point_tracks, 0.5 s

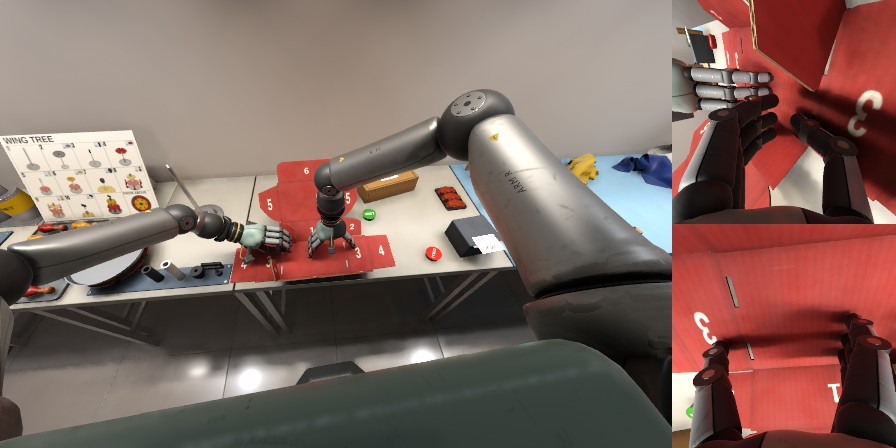R -15 78 762, -1 61 79, -99 8 -7, 126, tips 0 -76 145, 23 75 147, 0 74 146, -23 74 147. L -169 74 742, 78 31 54, -61 55 57, 14, tips 0 16 145, 23 -15 147, 0 -15 147, -23 -15 147. Base. Head -9 52. Camera 663, 0 -62 -79
0: (330.3, 224.5, 0.667)
1: (351.8, 244.2, 0.767)
2: (309.0, 247.9, 0.756)
3: (0.000, -0.076, 0.145)
4: (0.023, 0.075, 0.147)
5: (0.000, 0.074, 0.146)
6: (-0.023, 0.074, 0.147)
10: (248.1, 235.4, 0.677)
11: (281.6, 247.8, 0.752)
12: (286.6, 242.8, 0.733)
13: (0.000, 0.016, 0.145)
14: (0.023, -0.015, 0.147)
15: (0.000, -0.015, 0.147)
16: (-0.023, -0.015, 0.147)
base: (0.000, 0.000, 0.000)
head: (-0.150, 0.901)

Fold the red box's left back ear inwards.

0: (333.3, 223.3, 0.680)
1: (352.8, 244.1, 0.777)
2: (313.0, 245.2, 0.771)
3: (0.000, -0.069, 0.147)
4: (0.023, 0.074, 0.146)
5: (0.000, 0.068, 0.149)
6: (-0.023, 0.073, 0.147)
10: (252.6, 227.1, 0.698)
11: (284.6, 241.6, 0.769)
12: (289.5, 236.9, 0.749)
13: (0.000, 0.017, 0.145)
14: (0.023, -0.015, 0.146)
16: (-0.023, -0.016, 0.147)
head: (-0.148, 0.902)
